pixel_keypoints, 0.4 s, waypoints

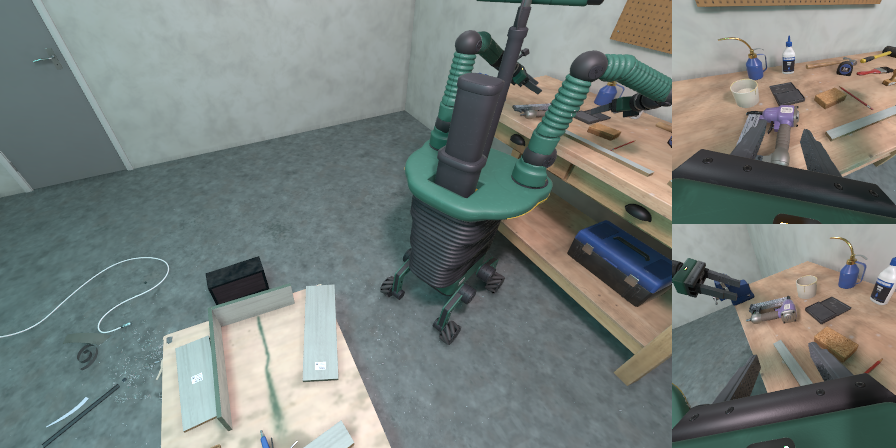R 1085 -457 1325, 1 -14 99, 100 -5 -2, 79. L 950 -649 1560, 87 36 33, -10 80 -59, 56. Base. Camera 1466, -5 -74 -68

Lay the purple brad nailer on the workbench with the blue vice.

done
